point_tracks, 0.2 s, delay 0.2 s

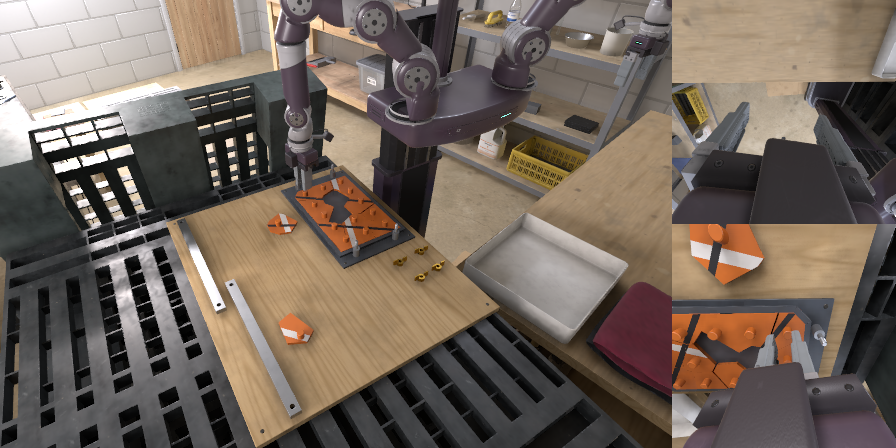R -96 -122 1207, 1 75 66, -65 -49 58, 23. L 878 -434 1203, 2 76 65, -87 34 -37, 94. Base. Camera 1672, -1 -76 -65
0: (300.0, 146.7, 1.128)
1: (307.2, 185.2, 1.194)
2: (298.6, 178.9, 1.219)
10: (650.1, 34.2, 1.124)
11: (618.5, 81.0, 1.182)
12: (641.4, 73.2, 1.224)
base: (0.000, 0.000, 0.000)

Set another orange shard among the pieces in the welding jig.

0: (298.3, 157.2, 1.063)
1: (306.1, 197.3, 1.129)
2: (296.9, 190.4, 1.154)
10: (650.0, 34.1, 1.124)
11: (618.5, 80.9, 1.181)
12: (641.4, 73.2, 1.223)
